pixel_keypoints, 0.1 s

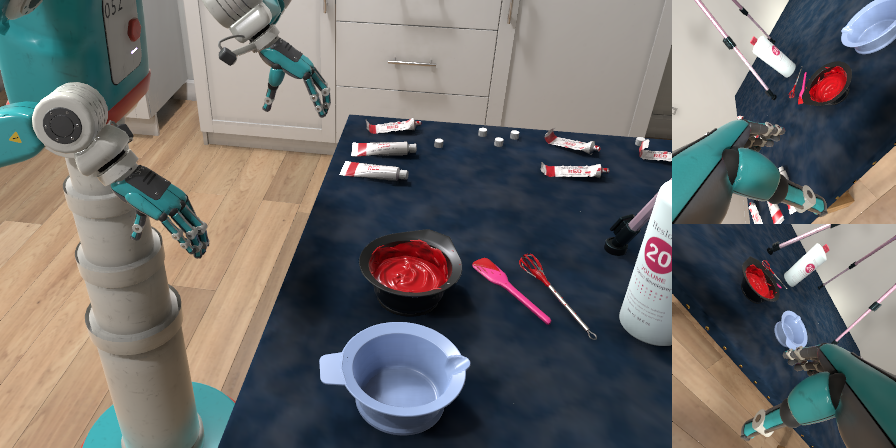R -183 16 737, -3 82 58, 98 13 -14, 63, tips 10 -8 81, 14 69 82, 3 70 83, -8 70 80, -19 69 68. L -56 -156 907, 0 82 57, -98 -11 15, 63, tips 10 8 81, 14 -69 82, 3 -70 83, -8 -70 80, -19 -69 68. Camera 601, 0 -82 -57

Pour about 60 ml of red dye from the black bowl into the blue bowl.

R324403518301535516372551516 L455217513430342511488349512
